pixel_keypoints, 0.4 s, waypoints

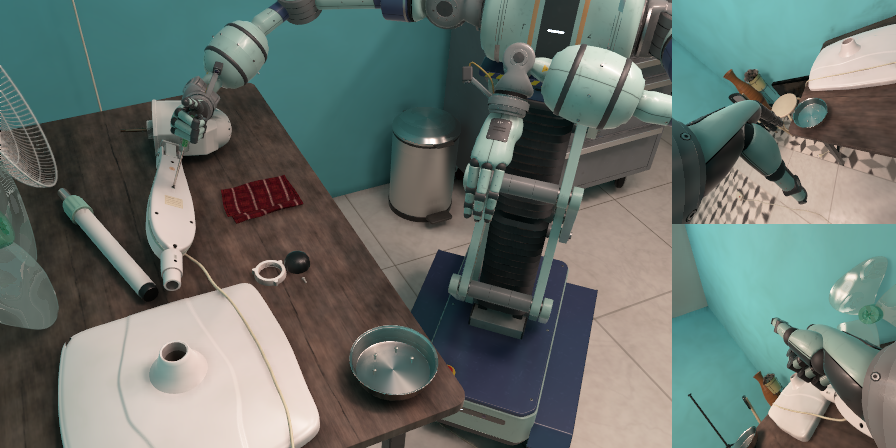R -241 -170 1364, 63 57 -53, -71 14 -69, 0, tips 68 94 80, 22 39 60, 5 38 58, -12 34 51. L 244 -54 1203, 0 77 64, 37 -59 71, 96, tips 15 12 123, 21 -106 124, 4 -106 125, -13 -107 122. Camera 982, 0 -77 -64

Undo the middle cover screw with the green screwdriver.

R339328499384366511377369510t496502500i500505497m500506495r499505496 L650362500648424500633481500
